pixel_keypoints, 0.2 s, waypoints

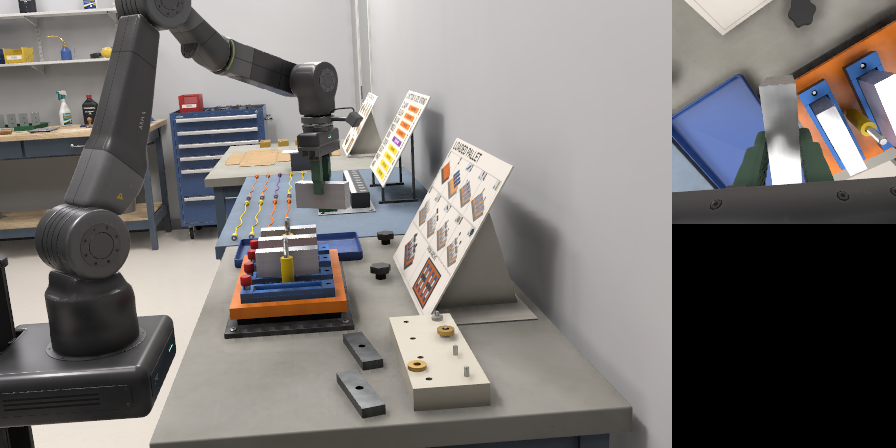R -29 -79 1532, 6 97 24, -39 24 -89, 28. Base. Camera 454, -6 -97 -23

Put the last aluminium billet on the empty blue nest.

R476343461482427458476433464 B500500500
